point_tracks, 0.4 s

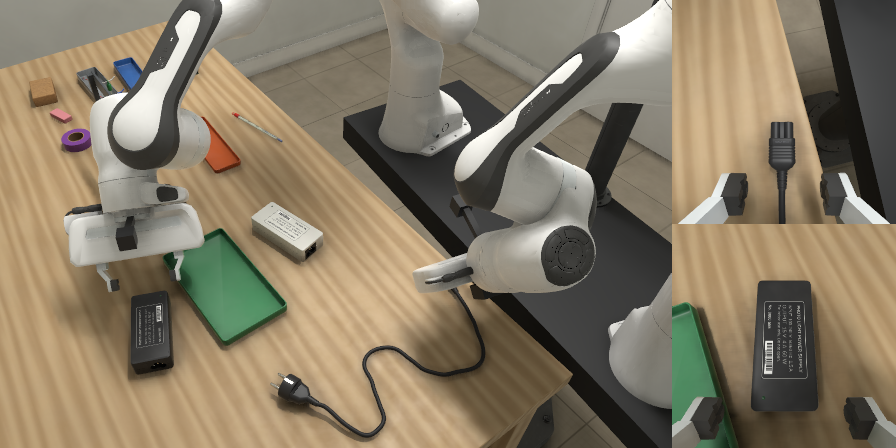R -302 85 926, 15 99 3, -97 16 -17, 80. L 201 67 953, -25 11 96, 93 -26 27, 48. Camera 795, 1 -70 -72
0: (130.8, 202.0, 0.923)
1: (175.5, 271.9, 0.934)
2: (110.2, 282.7, 0.917)
10: (496.6, 260.7, 0.837)
11: (476.7, 258.2, 0.962)
12: (440.2, 270.1, 0.944)

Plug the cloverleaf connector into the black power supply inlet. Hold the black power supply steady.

0: (136.2, 224.5, 0.937)
1: (180.3, 293.0, 0.949)
2: (116.2, 304.2, 0.932)
10: (485.0, 270.4, 0.871)
11: (467.5, 266.5, 0.996)
12: (432.1, 278.1, 0.978)
